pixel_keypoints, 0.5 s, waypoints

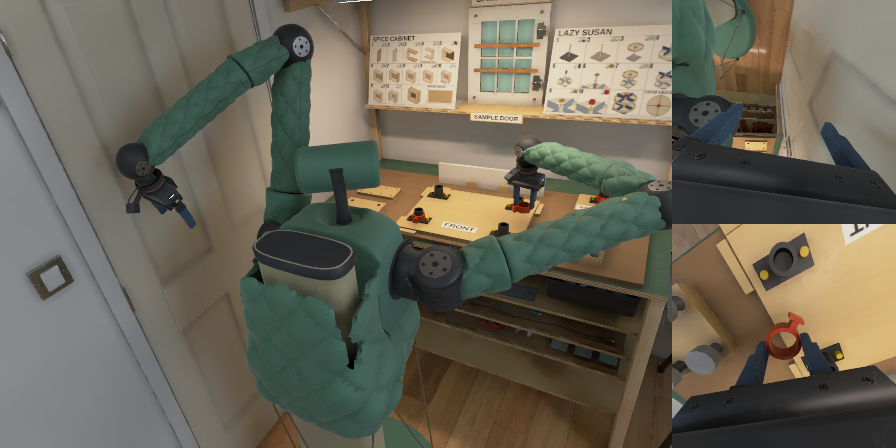R 665 -72 1625, 14 85 51, -69 -29 66, 45. L -434 -21 1251, 20 61 77, -82 -33 47, 110. Base. Camera 991, -14 -85 -51

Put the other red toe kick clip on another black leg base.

R675429483682475494665476475 L319443500326476500357498500 B500500500
